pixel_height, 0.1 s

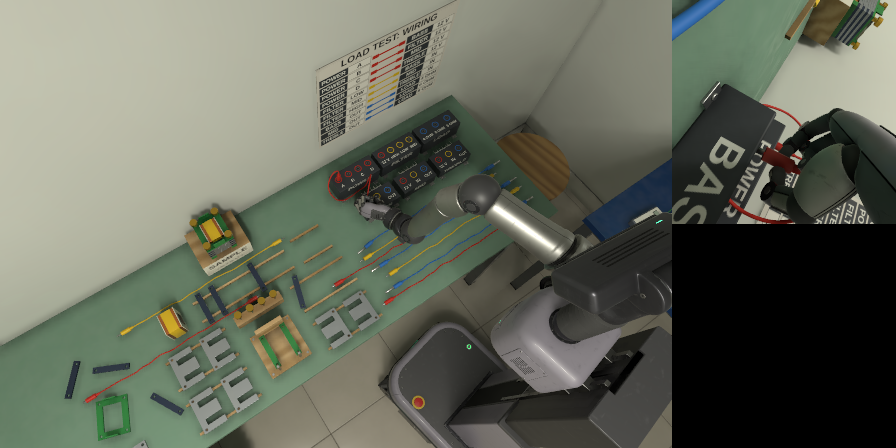R 102 1265 641, -16 37 92, -99 -11 -13, 1, tips 14 28 90, 16 47 92, 6 37 53, -8 36 47. Base. Camera 1329, 1 92 40, 100 -1 0

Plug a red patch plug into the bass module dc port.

R365195060500500500499t503506498i501494497m500500500r500501500 B500500500
